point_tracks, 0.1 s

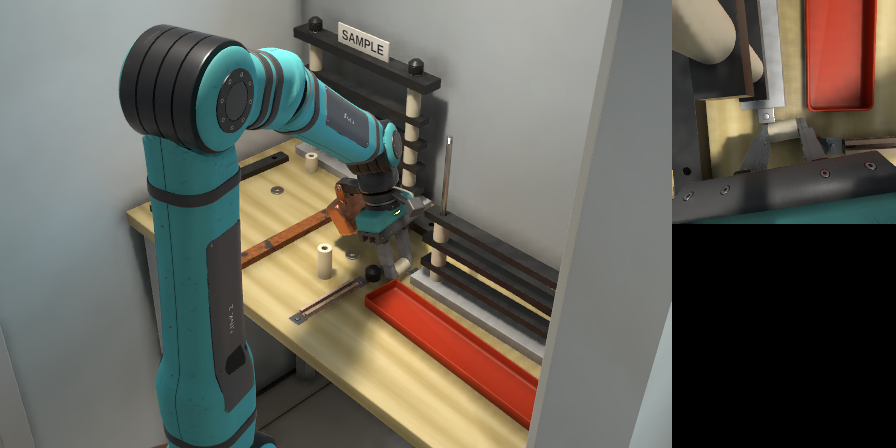R 108 73 1516, 22 89 39, -63 44 -64, 36. Camera 945, 0 -82 -57
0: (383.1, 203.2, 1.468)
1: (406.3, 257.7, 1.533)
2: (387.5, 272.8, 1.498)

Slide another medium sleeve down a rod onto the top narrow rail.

0: (382.9, 200.9, 1.466)
1: (404.5, 256.9, 1.528)
2: (389.1, 269.2, 1.499)
